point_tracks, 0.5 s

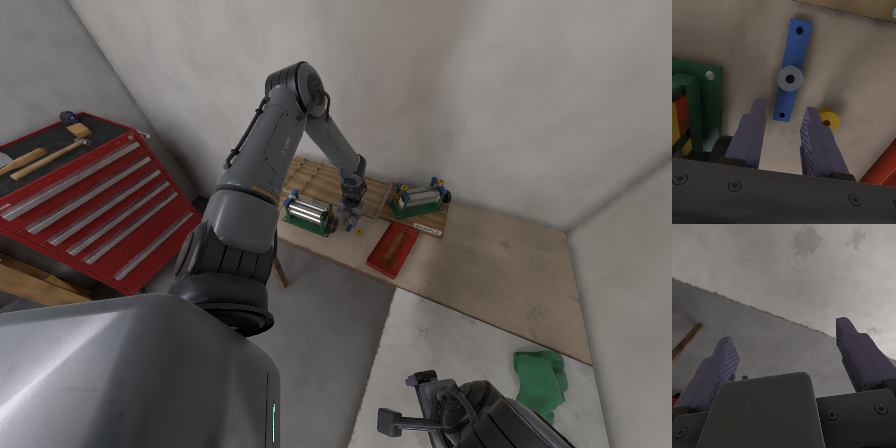R 154 335 387, 0 61 79, 15 78 -61, 94. L 56 -6 916, 0 61 79, 91 33 -26, 34. Base. Head 82 52. Camera 754, 0 -61 -79
0: (453.3, 423.8, 0.292)
1: (412.6, 377.6, 0.422)
2: (438.3, 464.5, 0.352)
10: (350.3, 201.4, 0.822)
11: (354.9, 223.8, 0.909)
12: (342.7, 219.5, 0.923)
base: (0.000, 0.000, 0.000)
head: (1.426, 0.912)

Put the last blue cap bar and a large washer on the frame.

0: (453.4, 423.9, 0.292)
1: (412.7, 377.6, 0.421)
2: (438.4, 464.7, 0.352)
10: (350.1, 206.1, 0.843)
11: (354.2, 227.5, 0.931)
12: (343.0, 223.4, 0.944)
head: (1.424, 0.912)
